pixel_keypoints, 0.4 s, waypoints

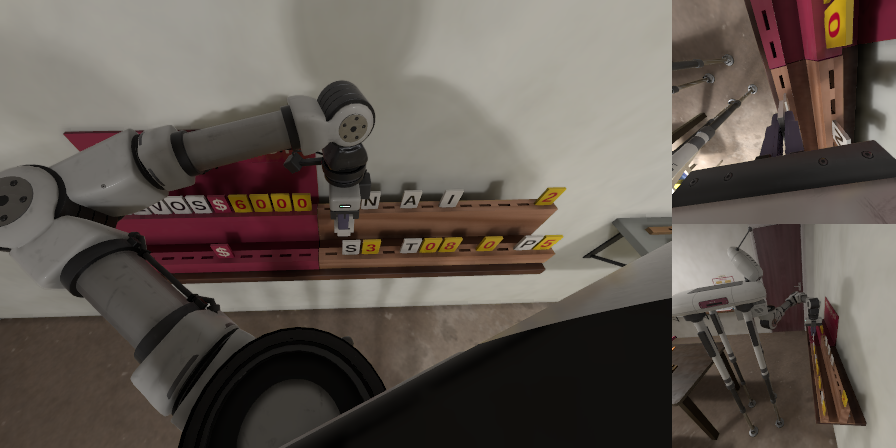R 14 -6 509, 1 62 79, -2 -79 62, 5. Base. Head -23 52. Camera 1428, 0 -61 -79

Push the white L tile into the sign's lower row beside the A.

R416429492431503497432491490 B500500500 E500500
